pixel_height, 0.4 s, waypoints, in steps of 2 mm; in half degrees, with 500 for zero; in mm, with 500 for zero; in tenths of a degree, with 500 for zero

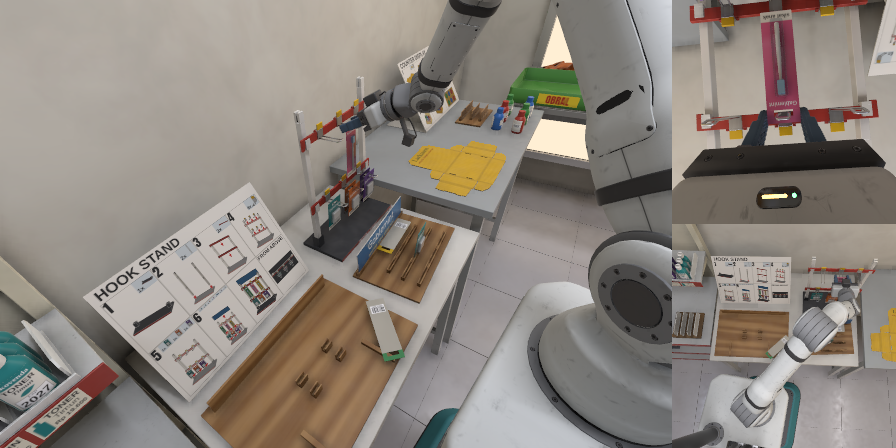R 11 336 801, -73 47 50, -57 0 -82, 45. Base. Camera 1415, -5 64 76, 100 8 0

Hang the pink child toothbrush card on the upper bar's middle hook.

R348123538500500500498 B500500500
